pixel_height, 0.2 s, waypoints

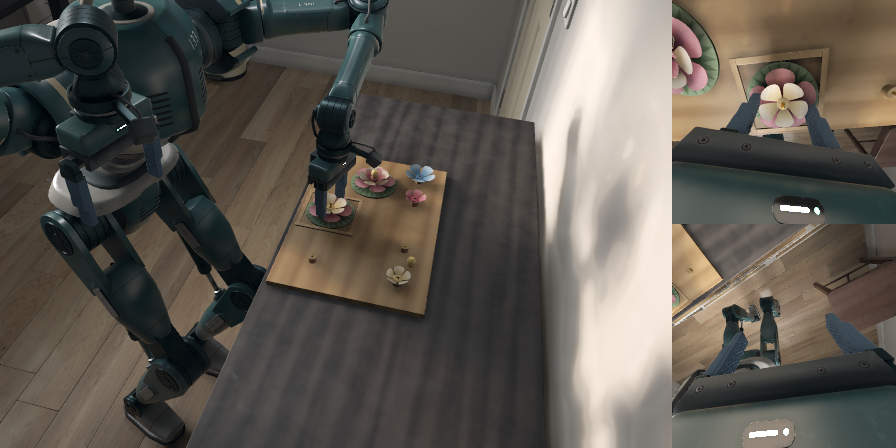R -256 500 611, 0 100 0, -49 0 -87, 110. L 31 787 952, 0 100 -1, -53 0 -85, 64. Base. Camera 832, 4 67 75, 100 -5 0

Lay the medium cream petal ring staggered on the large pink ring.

L330201044500500500499
